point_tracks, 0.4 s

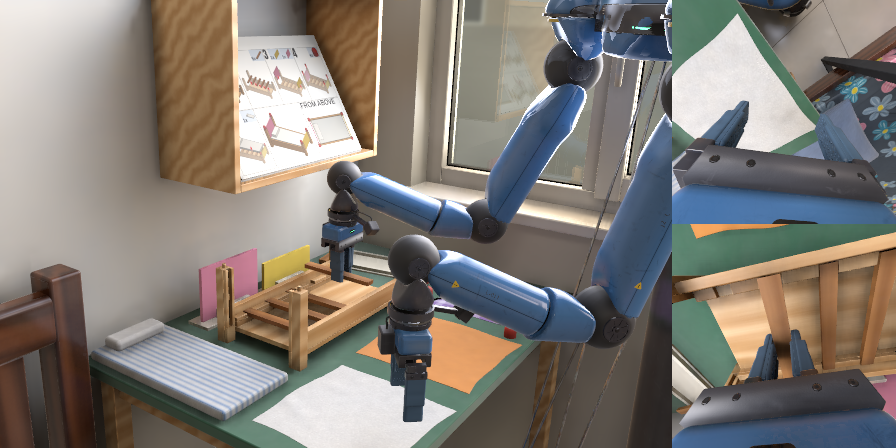R 12 113 1567, -3 95 30, -58 23 -78, 21. L 109 266 1078, -2 96 29, 10 29 -95, 94. Base. Camera 1399, 2 -96 -29
0: (341.9, 222.5, 1.530)
1: (345.6, 270.5, 1.583)
2: (335.0, 275.8, 1.550)
10: (409.0, 323.5, 1.043)
11: (412.6, 414.3, 1.024)
12: (397.9, 375.5, 1.133)
base: (0.000, 0.000, 0.000)

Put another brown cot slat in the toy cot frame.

0: (341.8, 226.6, 1.534)
1: (345.2, 274.8, 1.584)
2: (335.3, 279.6, 1.554)
10: (409.2, 323.5, 1.043)
11: (412.8, 414.2, 1.024)
12: (398.1, 375.4, 1.133)
